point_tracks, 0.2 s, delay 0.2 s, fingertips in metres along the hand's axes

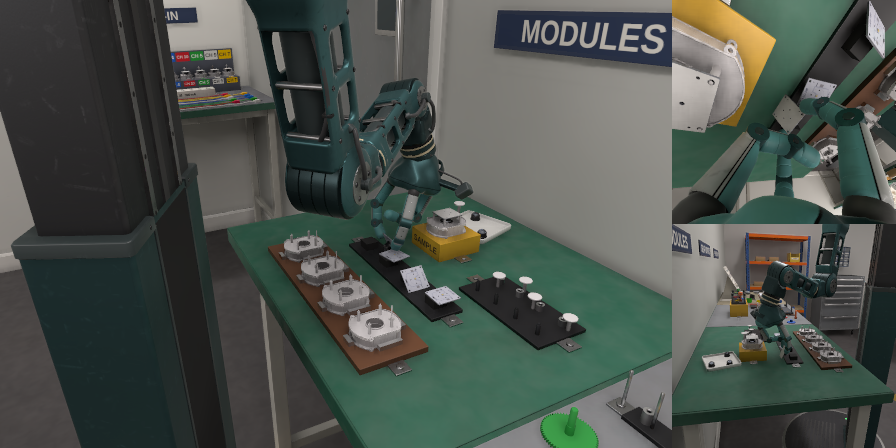R 109 23 893, -26 92 28, -87 -10 -49, 43, tips 0 30 107, 26 15 154, -25 14 153. Base. Camera 429, -2 -91 -42
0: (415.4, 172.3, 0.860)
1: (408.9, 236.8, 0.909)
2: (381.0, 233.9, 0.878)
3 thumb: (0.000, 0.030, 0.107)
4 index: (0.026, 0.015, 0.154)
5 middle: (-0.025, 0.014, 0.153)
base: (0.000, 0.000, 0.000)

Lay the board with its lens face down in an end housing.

0: (415.7, 166.6, 0.856)
1: (405.8, 231.4, 0.901)
2: (384.6, 229.1, 0.877)
4 index: (0.023, 0.013, 0.153)
5 middle: (-0.022, 0.013, 0.153)
